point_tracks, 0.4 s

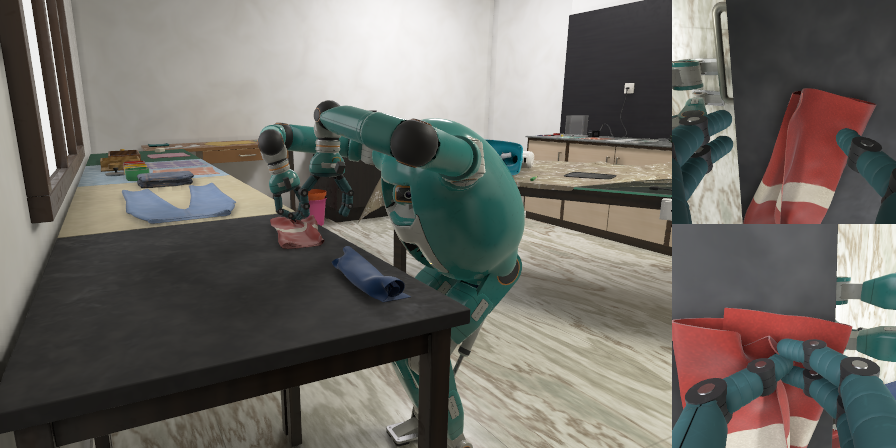R -118 -18 1487, 28 90 33, 89 -37 27, 0, tips 0 -2 141, 12 3 143, -12 3 143. L -26 -34 1264, -4 98 21, -92 5 -39, 84, tips 0 52 145, 12 -49 146, -12 -50 146. Base. Camera 1188, -2 -97 -24
0: (282.4, 179.1, 1.448)
1: (291.9, 218.1, 1.484)
2: (298.1, 215.7, 1.490)
3: (0.000, -0.002, 0.141)
4: (0.012, 0.003, 0.143)
5: (-0.012, 0.003, 0.143)
10: (326.4, 161.8, 1.239)
11: (305.1, 210.4, 1.243)
12: (343.5, 208.9, 1.284)
13: (0.000, 0.052, 0.145)
14: (0.012, -0.049, 0.146)
15: (-0.012, -0.050, 0.146)
base: (0.000, 0.000, 0.000)

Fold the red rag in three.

0: (289.4, 171.2, 1.450)
1: (293.5, 211.6, 1.481)
2: (299.9, 210.0, 1.488)
3: (0.000, 0.019, 0.126)
4: (0.012, -0.015, 0.133)
5: (-0.012, -0.014, 0.134)
10: (326.4, 161.8, 1.239)
11: (305.1, 210.4, 1.243)
12: (343.6, 208.9, 1.284)
13: (0.000, 0.051, 0.145)
